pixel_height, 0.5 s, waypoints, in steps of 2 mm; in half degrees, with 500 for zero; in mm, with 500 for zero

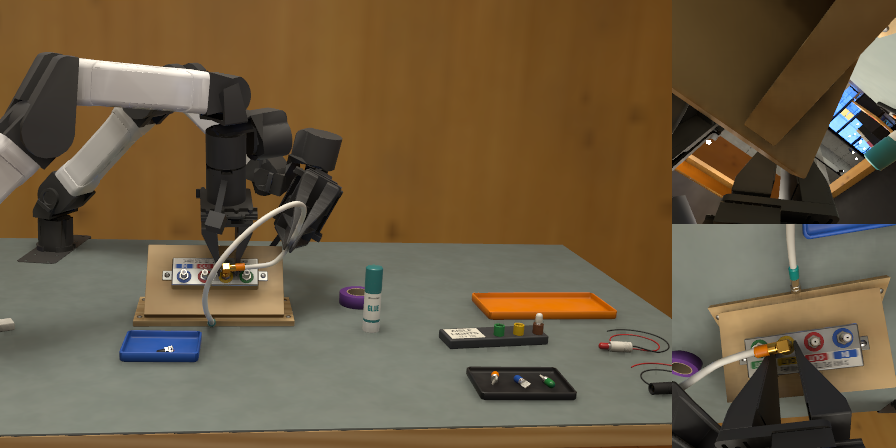R -141 354 1178, -1 98 21, -99 3 -16, 22. L -52 316 1175, -4 7 -100, 90 44 0, 6. Camera 1255, 1 23 97, 100 -5 0

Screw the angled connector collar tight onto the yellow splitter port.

R224266451507449449499 L288244469500500500498
